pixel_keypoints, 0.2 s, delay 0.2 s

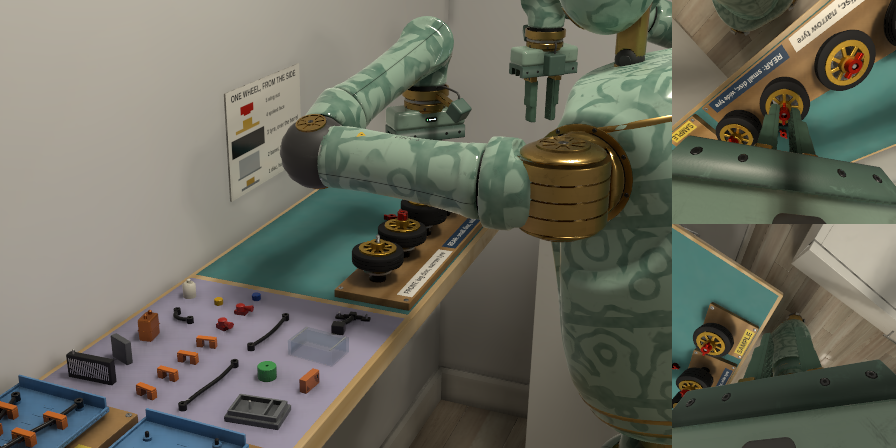R 367 -198 1688, 2 93 36, 94 -14 32, 29. L 136 -63 1446, 2 93 36, -96 12 -26, 14. Camera 558, -1 -93 -36

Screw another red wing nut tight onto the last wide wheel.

R706235500 L588324500572441499602435502
